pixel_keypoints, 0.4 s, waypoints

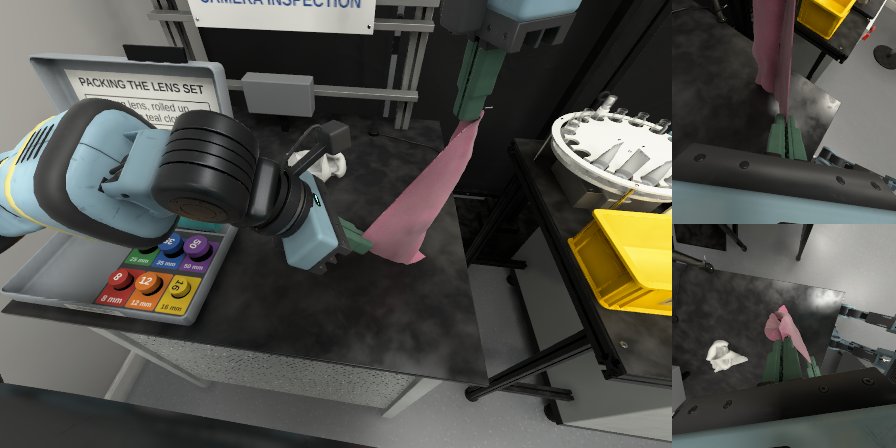R 145 -130 305, 7 63 77, 25 74 -63, 2. L 32 24 371, 65 32 69, 29 73 -62, 2. Base. Head 8 50. Camera 458, 0 -64 -77

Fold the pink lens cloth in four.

R679126559630321533637332543 L454434372515516442508501434 B500500500
